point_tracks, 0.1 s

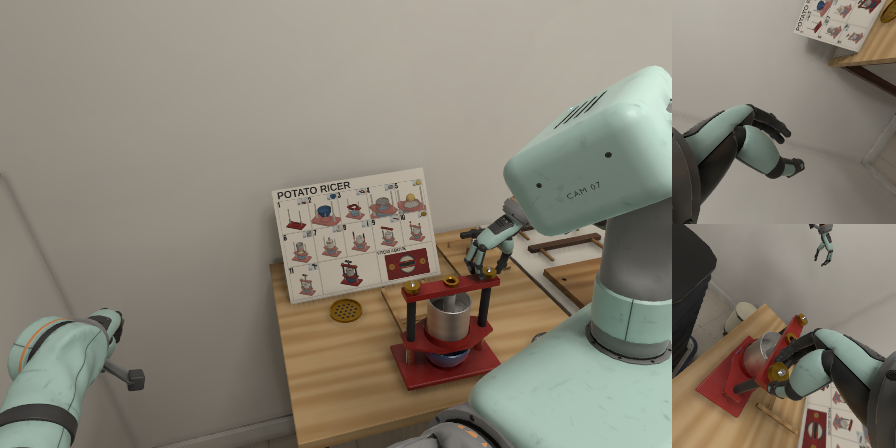R 297 92 838, 7 86 50, -98 14 -11, 25, tips 9 20 105, 19 56 106, 4 59 106. L -348 194 659, -30 67 67, 7 72 -69, 34, tips 12 -16 104, 18 -63 105, 4 -63 105. Base. Camera 745, -7 -86 -50
0: (495.2, 217.0, 0.777)
1: (499.1, 268.8, 0.840)
2: (477.1, 272.4, 0.835)
3: (0.009, 0.020, 0.105)
4: (0.019, 0.056, 0.106)
5: (0.004, 0.059, 0.106)
10: (101.9, 307.7, 0.578)
11: (101.6, 367.2, 0.640)
12: (111.8, 334.4, 0.678)
13: (0.012, -0.016, 0.104)
14: (0.018, -0.063, 0.105)
15: (0.004, -0.063, 0.105)
base: (0.000, 0.000, 0.000)

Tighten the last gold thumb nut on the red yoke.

0: (494.7, 216.4, 0.779)
1: (499.4, 268.0, 0.842)
2: (475.8, 271.8, 0.837)
3: (0.010, 0.019, 0.105)
4: (0.019, 0.057, 0.105)
5: (0.004, 0.062, 0.106)
10: (102.2, 307.3, 0.579)
11: (101.7, 366.8, 0.641)
12: (112.0, 334.1, 0.678)
15: (0.004, -0.062, 0.105)
